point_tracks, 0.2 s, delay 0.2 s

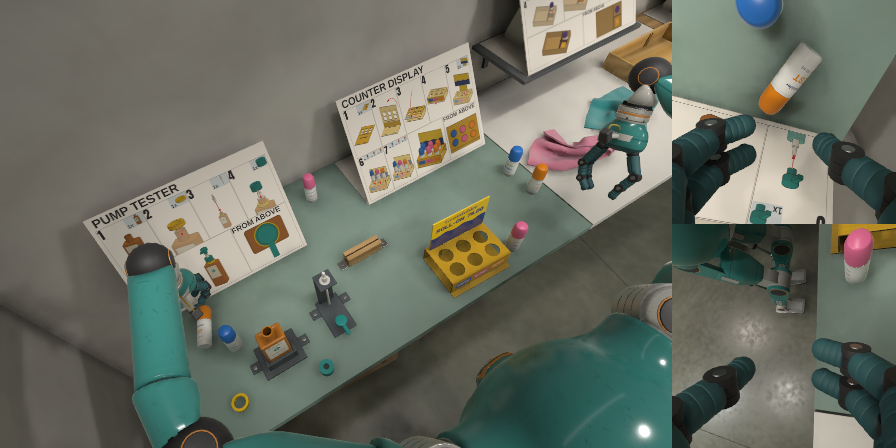R 584 -81 921, -14 89 43, -53 -43 73, 38, tips 0 -29 146, 12 27 147, -12 27 147. L -315 170 882, -7 45 89, -71 61 -36, 39, tips 0 29 146, 12 -27 146, -12 -27 147. Base. Camera 945, -7 -57 -82
0: (623.7, 132.8, 0.869)
1: (613.3, 191.4, 0.900)
2: (586.9, 181.6, 0.942)
3: (0.000, -0.029, 0.146)
4: (0.012, 0.027, 0.147)
5: (-0.012, 0.027, 0.147)
10: (169.6, 285.9, 0.775)
11: (173.9, 313.1, 0.872)
12: (197.1, 294.3, 0.893)
13: (0.000, 0.029, 0.146)
14: (0.012, -0.027, 0.146)
15: (-0.012, -0.027, 0.147)
base: (0.000, 0.000, 0.000)

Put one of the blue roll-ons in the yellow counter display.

0: (623.7, 132.8, 0.870)
1: (613.4, 191.4, 0.900)
2: (586.9, 181.6, 0.942)
10: (188.4, 269.9, 0.792)
11: (191.5, 294.2, 0.894)
12: (216.8, 280.9, 0.908)
14: (0.012, -0.028, 0.147)
